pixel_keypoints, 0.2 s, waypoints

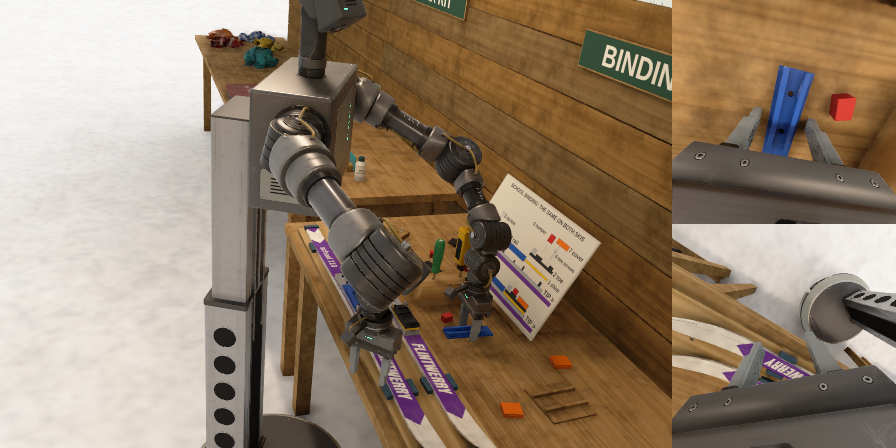R 69 317 1381, -8 90 44, -88 -27 40, 58. L 360 286 1767, -8 90 44, -21 -44 87, 62. Base. Camera 1836, 8 -90 -44

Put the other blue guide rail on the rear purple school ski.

R537651500 L638599500626647493634663508 B500500500
